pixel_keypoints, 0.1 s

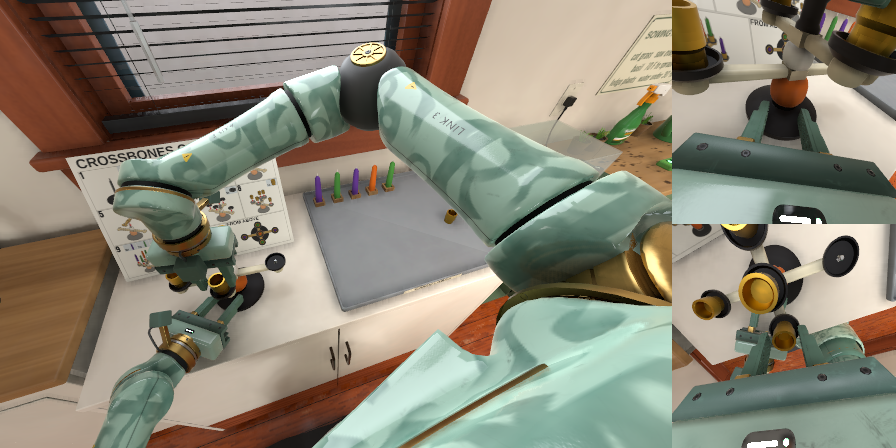R -218 105 452, -1 68 73, 99 -11 12, 39. L -244 168 558, 27 -48 84, 96 21 -19, 41. Base. Head -37 48. Camera 552, 0 -67 -74

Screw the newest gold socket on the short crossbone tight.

R354522501375585506387582496 L353680511404616513383607510 B500500500 E500500
